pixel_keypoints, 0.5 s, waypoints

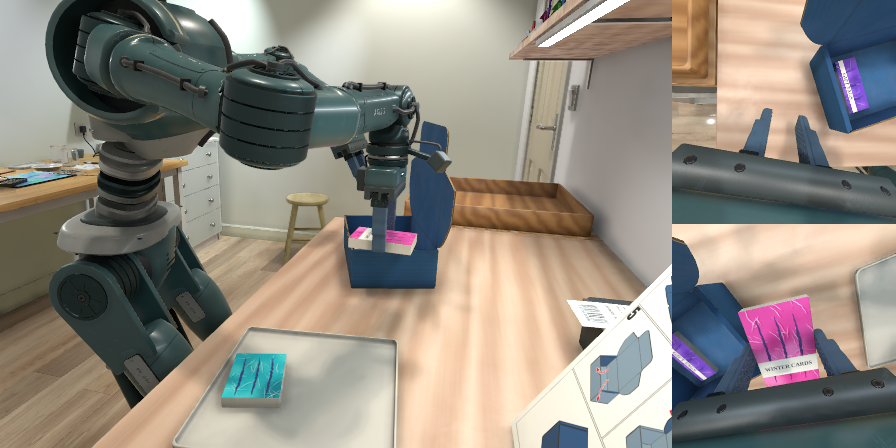R 78 22 747, -2 96 27, -29 26 -92, 69. L 71 -108 1123, 40 91 7, -45 26 -85, 30. Base. Camera 345, 2 -96 -28

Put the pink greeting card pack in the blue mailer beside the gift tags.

R554402654549486639554504656 L508366500 B500500500
